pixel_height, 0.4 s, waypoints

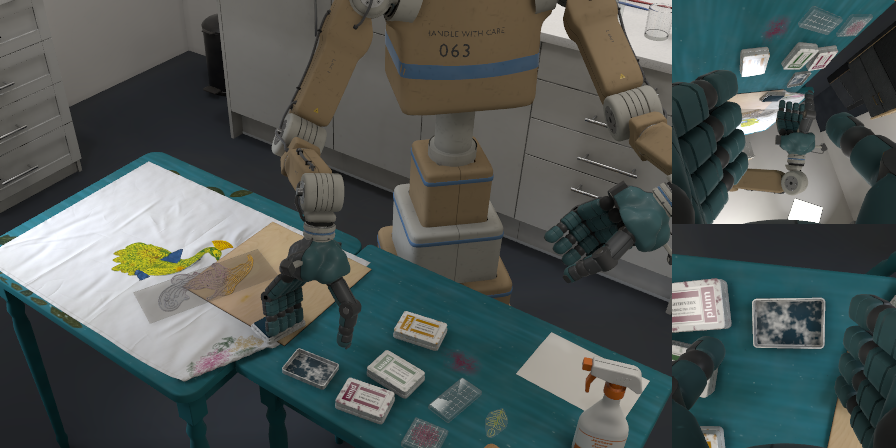R -56 1049 1077, -7 93 -37, -86 13 49, 108, tips 0 -69 180, 43 65 184, 14 65 184, -14 65 184, -43 65 184. L 425 904 1095, -77 64 -7, -16 -29 -94, 76, tips 0 53 180, 43 -49 183, 14 -49 183, -14 -49 183, -43 -49 183. Camera 1147, -1 60 80, 100 1 0

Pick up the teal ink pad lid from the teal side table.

R308356042542496494501t500500500i500500500m500500500r500500500l500500500 L572259242500500500501t500500500i500500500m500499500r500500500l500500500
